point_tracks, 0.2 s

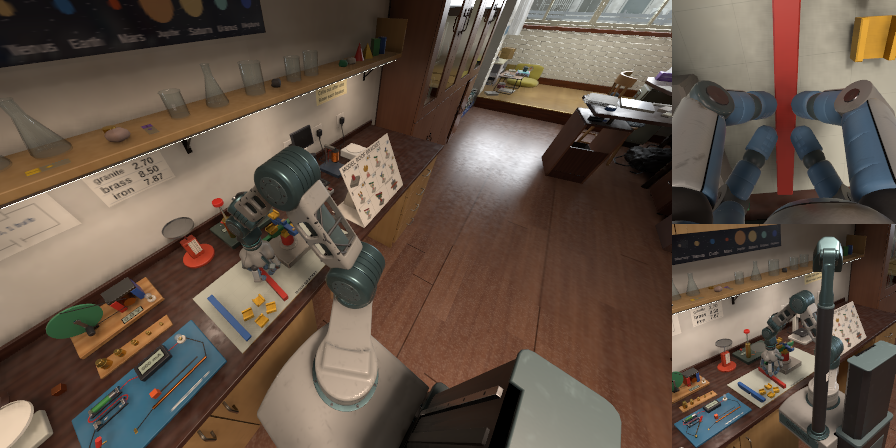R -265 175 828, 0 69 72, -100 1 -1, 25, tips 0 -22 157, 22 0 157, 0 22 157, -22 0 158. Base. Camera 777, 0 -69 -72
0: (255.0, 250.7, 0.742)
1: (269.5, 270.3, 0.828)
2: (257.4, 270.5, 0.828)
3: (0.000, -0.022, 0.157)
4: (0.022, 0.000, 0.157)
5: (0.000, 0.022, 0.157)
6: (-0.022, 0.000, 0.158)
base: (0.000, 0.000, 0.000)

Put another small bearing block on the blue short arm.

0: (253.1, 251.6, 0.727)
1: (271.2, 271.2, 0.814)
2: (252.4, 271.9, 0.813)
3: (0.000, -0.035, 0.157)
4: (0.035, 0.000, 0.157)
5: (0.000, 0.035, 0.157)
6: (-0.035, 0.000, 0.158)
